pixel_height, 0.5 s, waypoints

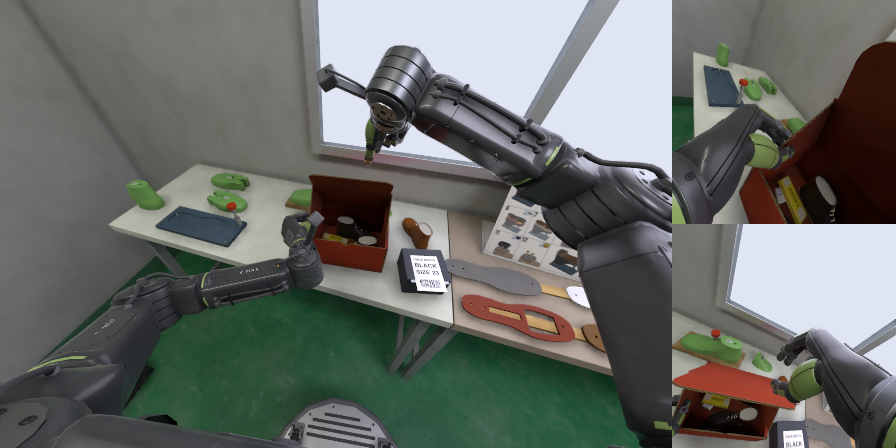R 81 240 469, -11 96 25, 37 -20 91, 30, tips 15 24 124, 24 69 126, 7 69 125, -10 40 66, -22 39 60. L -75 452 476, 38 43 82, 88 9 -46, 0, tips 17 -39 125, 24 -53 126, 6 -51 124, -10 -43 56, -22 -42 51. Base. Camera 607, 0 70 71, 100 0 0

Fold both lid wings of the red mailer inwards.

R358151367496495496500t500500500i500500500m500499500l500500500 L309218155500500501500t497483493i496515494m499504497r500500500l501501501 B500500500
